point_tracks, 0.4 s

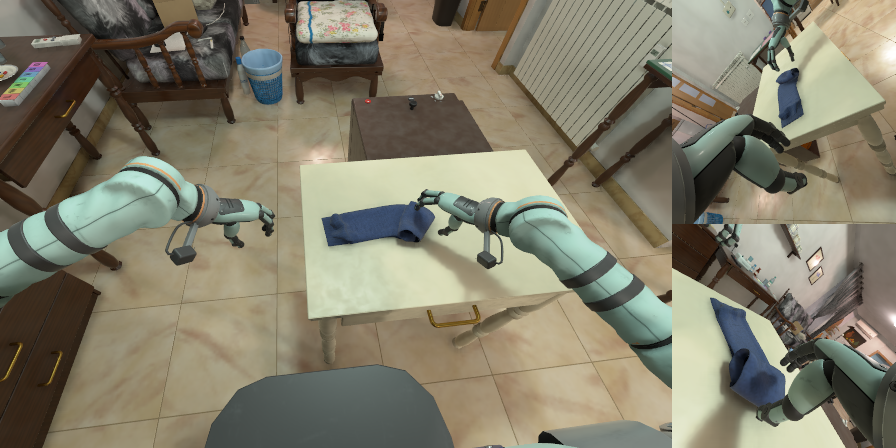R 205 -11 607, -23 31 92, -63 -77 11, 59, tips 13 3 104, 18 75 105, 3 75 105. L -156 24 532, -1 56 83, -84 44 -31, 40, tips 12 -13 105, 18 -66 106, 3 -66 105. Base. Head -6 49. Camera 1355, 1 -55 -83
0: (466.3, 195.4, 0.496)
1: (442.1, 231.9, 0.603)
2: (417.8, 203.7, 0.611)
3: (0.013, 0.003, 0.104)
4: (0.018, 0.075, 0.105)
5: (0.003, 0.075, 0.105)
10: (234.5, 195.0, 0.432)
11: (237.6, 243.0, 0.522)
12: (267.2, 228.4, 0.541)
13: (0.012, -0.013, 0.105)
14: (0.018, -0.066, 0.106)
15: (0.003, -0.066, 0.105)
base: (0.000, 0.000, 0.000)
head: (-0.103, 0.855)

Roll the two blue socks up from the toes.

0: (469.7, 199.7, 0.498)
1: (442.1, 233.4, 0.607)
2: (419.6, 204.1, 0.612)
4: (0.018, 0.076, 0.106)
5: (0.003, 0.076, 0.106)
10: (234.5, 194.9, 0.433)
11: (237.5, 242.9, 0.523)
12: (267.1, 228.3, 0.542)
13: (0.013, -0.012, 0.105)
15: (0.003, -0.065, 0.106)
